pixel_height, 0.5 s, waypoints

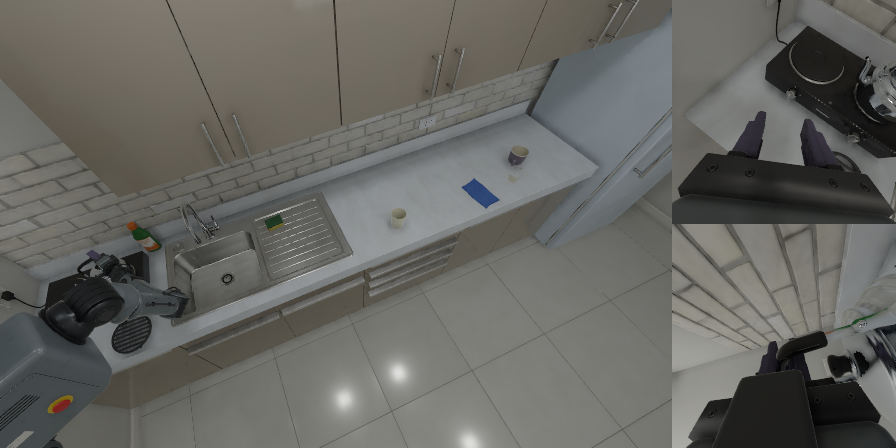R -1178 1120 688, -86 -7 51, -15 98 -12, 16. L -1236 1178 329, -54 72 44, 64 0 77, 50. Base. Camera 1394, -5 81 58, 100 7 0

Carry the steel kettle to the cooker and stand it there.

R092254274500500500534 L046340216 B500500500
